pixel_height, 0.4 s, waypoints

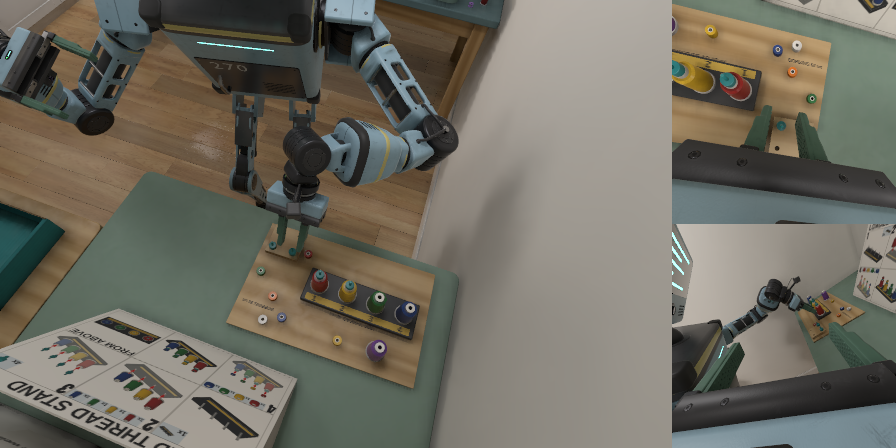R -459 463 523, 93 11 -34, -36 36 -86, 110. L -59 661 304, -16 88 -45, -94 0 34, 32. Base. Camera 778, 5 88 47, 100 -6 0

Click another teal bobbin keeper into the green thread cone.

R072083315 L270235081500502501500 B500500500
